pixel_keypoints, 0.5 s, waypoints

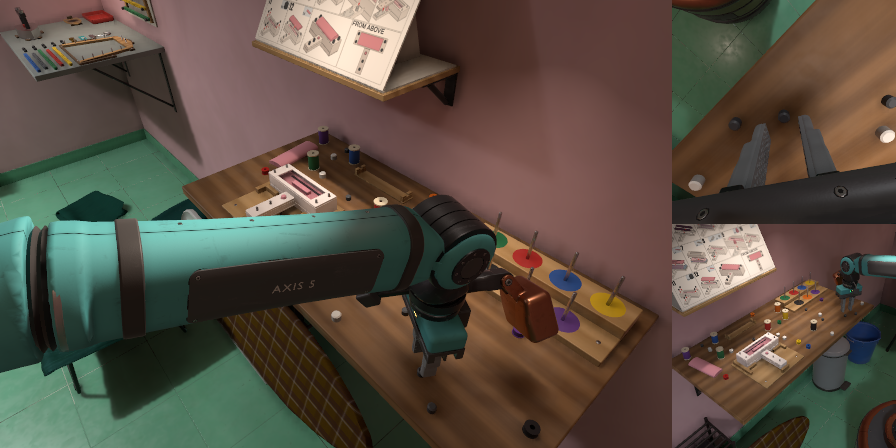R 128 192 619, 2 77 64, -16 -63 76, 29. Camera 588, -3 -78 -63

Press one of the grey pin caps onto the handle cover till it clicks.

R595637539590736533580693532
